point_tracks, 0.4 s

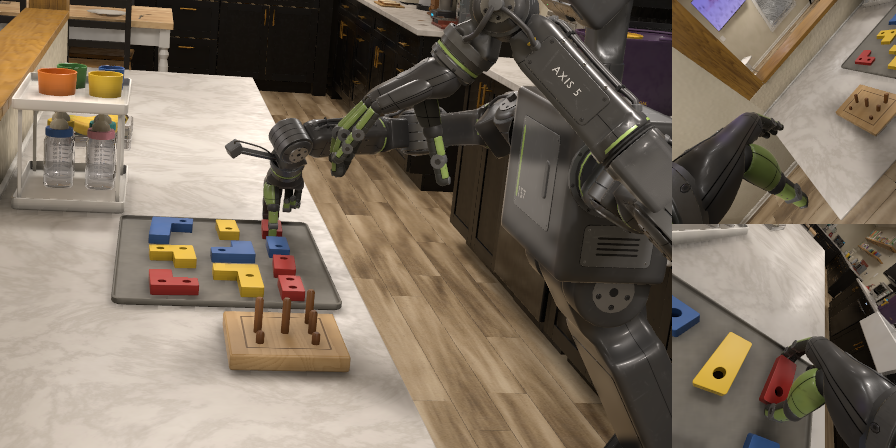R -125 4 2179, -9 95 28, -10 -29 95, 74, tips 15 3 125, 24 92 126, 6 92 125, -10 40 64, -22 39 58. L 64 -63 1291, -9 96 28, 99 12 -11, 96, tips 15 12 123, 21 -106 124, 4 -106 125, -13 -107 122, -28 -104 102. Base. Camera 1555, 9 -96 -28
0: (275.5, 165.3, 2.145)
1: (271.7, 232.3, 2.134)
2: (269.7, 218.2, 2.223)
3: (0.015, 0.003, 0.125)
4: (0.024, 0.092, 0.126)
5: (0.006, 0.092, 0.125)
6: (-0.010, 0.040, 0.064)
7: (-0.022, 0.039, 0.058)
10: (401.8, 64.9, 1.257)
11: (441.1, 174.5, 1.284)
12: (341.3, 162.7, 1.297)
13: (0.015, 0.012, 0.123)
14: (0.021, -0.106, 0.124)
15: (0.004, -0.106, 0.125)
16: (-0.013, -0.107, 0.122)
17: (-0.028, -0.104, 0.102)
base: (0.000, 0.000, 0.000)

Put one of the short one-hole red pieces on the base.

0: (276.8, 151.9, 2.138)
1: (272.8, 217.9, 2.134)
2: (271.1, 206.5, 2.209)
3: (0.016, 0.024, 0.124)
4: (0.023, 0.080, 0.126)
5: (0.006, 0.079, 0.124)
6: (-0.010, 0.040, 0.060)
7: (-0.020, 0.040, 0.055)
